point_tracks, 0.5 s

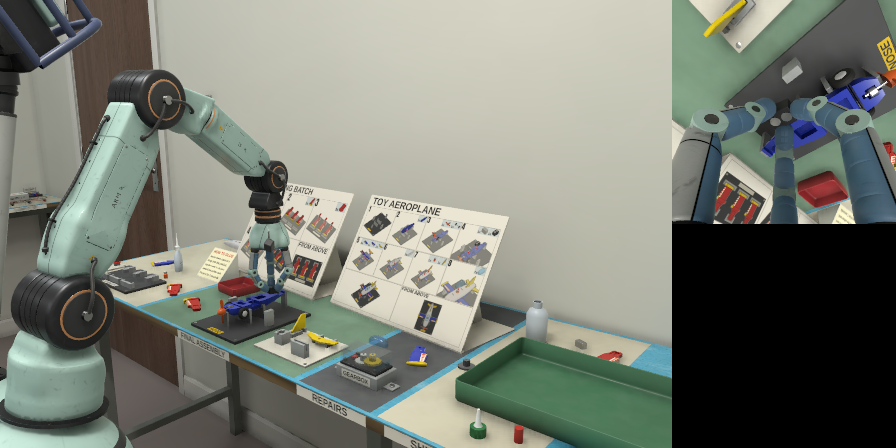R -149 140 1365, 2 98 21, -92 -6 39, 17, tips 0 -17 147, 14 7 146, -14 9 147. Base. Camera 518, -2 -98 -21
0: (267.9, 232.9, 1.340)
1: (277.4, 284.4, 1.358)
2: (263.5, 282.8, 1.372)
3: (0.000, -0.017, 0.147)
4: (0.014, 0.007, 0.146)
5: (-0.014, 0.009, 0.147)
base: (0.000, 0.000, 0.000)

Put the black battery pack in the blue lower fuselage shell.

0: (255.5, 237.2, 1.389)
1: (262.3, 286.3, 1.412)
2: (254.1, 285.6, 1.418)
3: (0.000, -0.010, 0.145)
4: (0.010, 0.005, 0.144)
5: (-0.006, 0.001, 0.143)
